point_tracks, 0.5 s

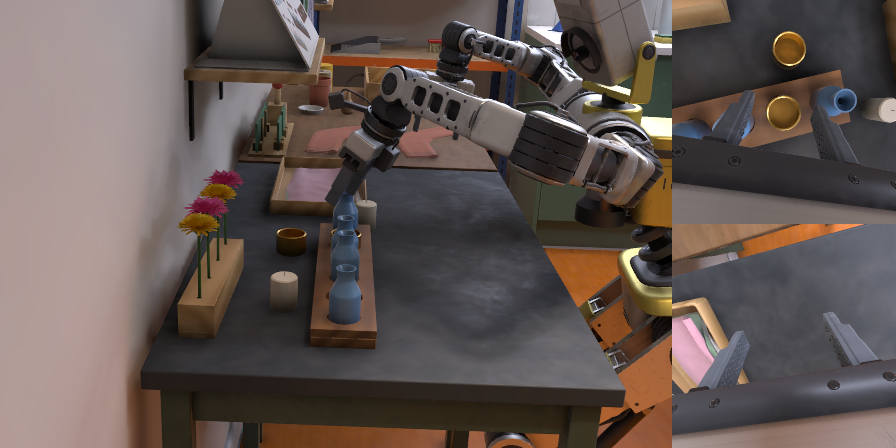R 224 -210 1936, -21 92 33, 98 20 5, 80. L 12 -53 1432, -46 75 48, 44 -27 86, 61. Base. Camera 1352, 3 -94 -33
0: (448.5, 76.6, 1.896)
1: (413.4, 124.4, 1.933)
2: (456.8, 133.6, 1.938)
10: (376.8, 132.8, 1.375)
11: (352.4, 185.0, 1.467)
12: (331.1, 196.9, 1.397)
base: (0.000, 0.000, 0.000)

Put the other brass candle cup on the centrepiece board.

0: (448.4, 76.6, 1.896)
1: (413.3, 124.3, 1.933)
2: (456.8, 133.5, 1.938)
10: (338.9, 139.0, 1.379)
11: (332.5, 194.8, 1.471)
12: (299.7, 204.8, 1.413)
